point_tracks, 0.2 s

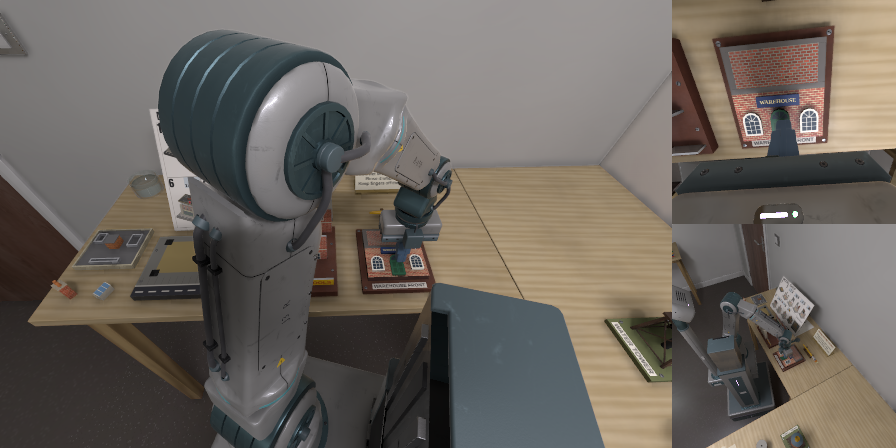R 144 70 641, -1 69 72, 100 -2 3, 0. Base. Head -76 46. Camera 569, 0 -69 -72
0: (410.5, 215.9, 0.555)
1: (395.4, 254.6, 0.641)
2: (404.4, 254.4, 0.642)
base: (0.000, 0.000, 0.000)
head: (-1.327, 0.804)

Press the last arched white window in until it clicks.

0: (425.7, 216.3, 0.557)
1: (408.7, 254.8, 0.643)
2: (417.7, 254.6, 0.644)
